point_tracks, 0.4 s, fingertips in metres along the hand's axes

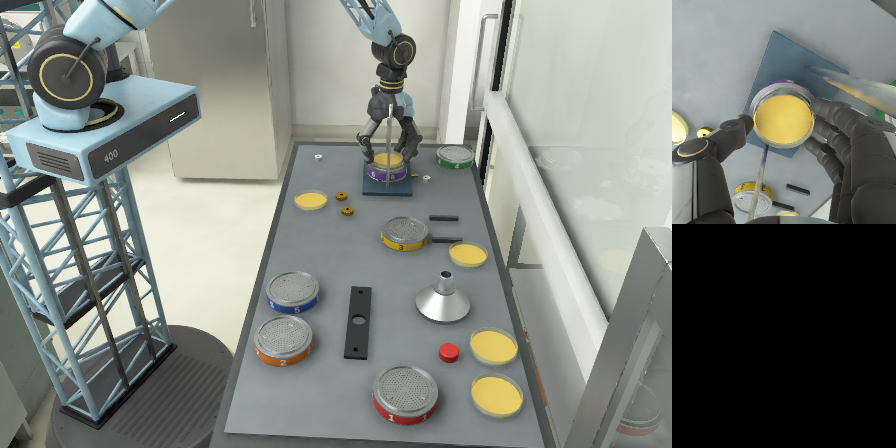R 138 -188 1508, 0 83 56, 95 -18 27, 80, tips 0 -53 176, 30 42 178, 0 50 178, -30 41 178. Base. Camera 787, -1 -82 -57
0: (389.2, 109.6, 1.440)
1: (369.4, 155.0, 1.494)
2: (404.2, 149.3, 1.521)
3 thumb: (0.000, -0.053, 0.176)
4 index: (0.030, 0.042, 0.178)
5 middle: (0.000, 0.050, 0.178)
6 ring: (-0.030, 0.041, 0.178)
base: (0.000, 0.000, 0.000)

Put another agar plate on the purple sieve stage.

0: (389.2, 110.6, 1.442)
1: (369.6, 155.9, 1.496)
2: (404.3, 150.2, 1.523)
3 thumb: (0.000, -0.054, 0.176)
4 index: (0.030, 0.043, 0.178)
5 middle: (0.000, 0.051, 0.178)
6 ring: (-0.030, 0.042, 0.178)
